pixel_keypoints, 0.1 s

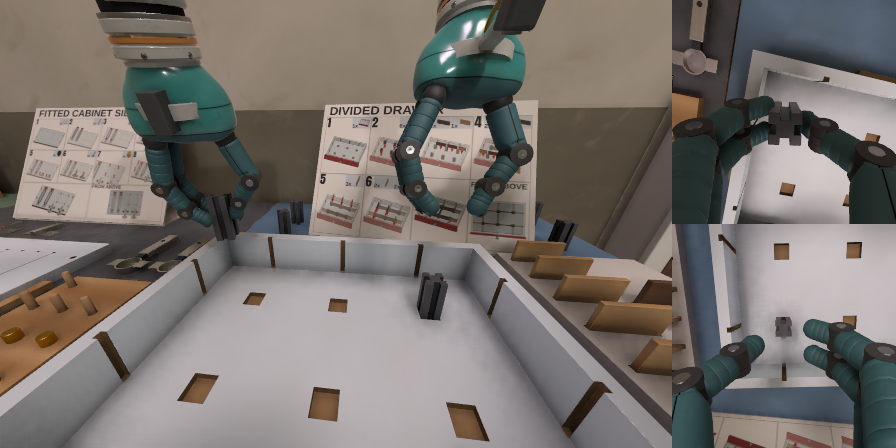R 112 -24 217, -4 99 15, -100 -5 6, 31, tips 0 -24 145, 12 23 147, -12 23 147. L -143 -19 278, -1 78 63, 100 -3 5, 15, tips 0 17 145, 12 -15 147, -12 -15 146. Base. Head -15 23. Camera 199, 0 -92 -40

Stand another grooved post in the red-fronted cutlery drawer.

R630259500643463499585459501t500501500i500500500m500500500 L312328260382517325362517330t500478489i500519492m500517493 B500500500
